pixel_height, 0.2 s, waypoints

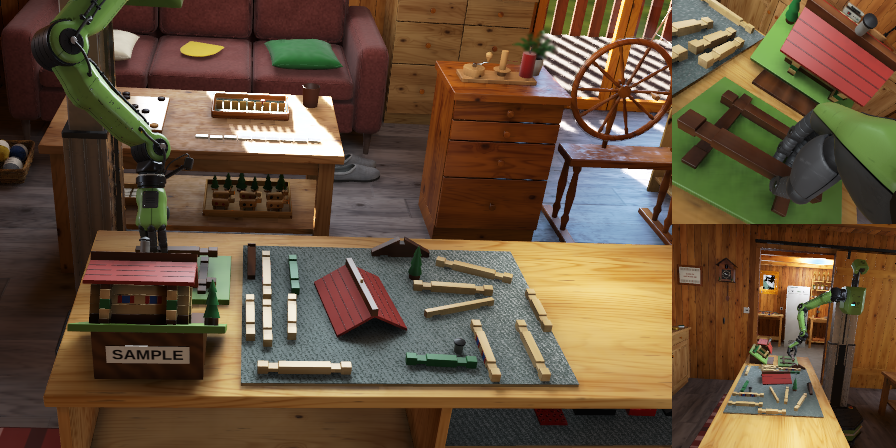R -312 978 1585, 6 100 7, 8 6 -99, 13, tips 15 32 124, 23 60 126, 6 61 125, -10 42 56. Base. Camera 1036, 4 49 87, 100 -8 0

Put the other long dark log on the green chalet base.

R160254043501501500487t501514496i499492498m500494498r500499501 B500500500
